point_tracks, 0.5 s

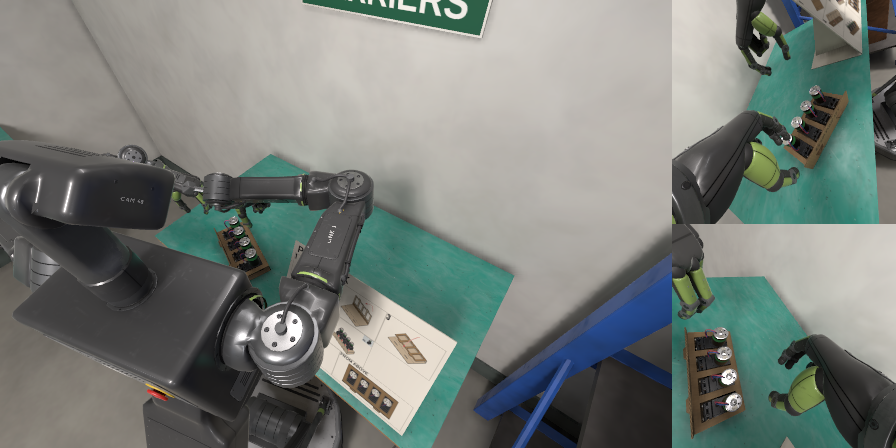R -239 -22 905, 4 67 74, 24 -72 64, 43, tips 15 18 124, 23 76 125, 7 76 125, -10 41 66, -22 39 60. L -437 -47 982, 5 65 76, -100 4 4, 44, tips 15 -17 124, 24 -76 125, 6 -76 125, -10 -41 66, -21 -39 59. Base. Camera 1675, -5 -65 -76
0: (241.7, 183.7, 0.816)
1: (248.0, 223.4, 0.885)
2: (257.0, 207.8, 0.925)
3: (0.015, 0.018, 0.124)
4: (0.023, 0.076, 0.125)
5: (0.007, 0.076, 0.125)
6: (-0.010, 0.041, 0.066)
7: (-0.022, 0.039, 0.060)
10: (179.6, 179.2, 0.890)
11: (186.0, 208.4, 0.983)
12: (206.0, 207.6, 0.980)
13: (0.015, -0.017, 0.124)
14: (0.024, -0.076, 0.125)
15: (0.006, -0.076, 0.125)
16: (-0.010, -0.041, 0.066)
17: (-0.021, -0.039, 0.059)
base: (0.000, 0.000, 0.000)

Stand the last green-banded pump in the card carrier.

done
